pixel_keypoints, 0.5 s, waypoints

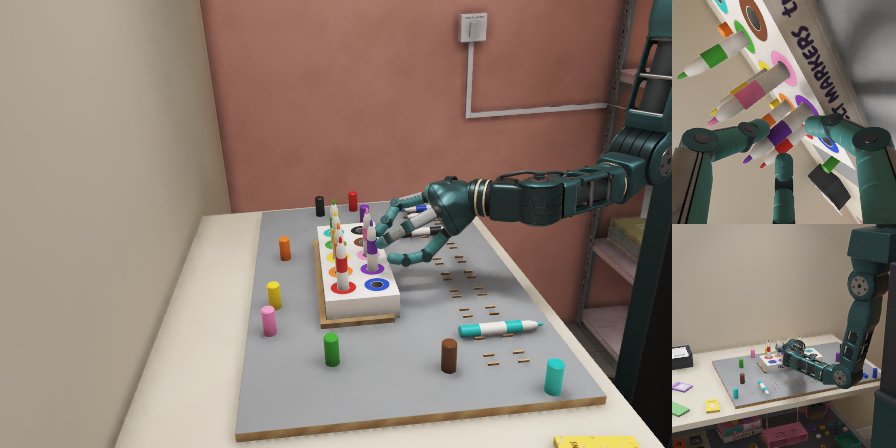R 84 29 878, -86 49 13, 32 72 -62, 37, tips 0 -24 152, 27 15 153, -22 13 153. Camera 498, -6 -91 -41

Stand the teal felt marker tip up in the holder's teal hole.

R668466430599530424623566447t500500500i495497500m499500500
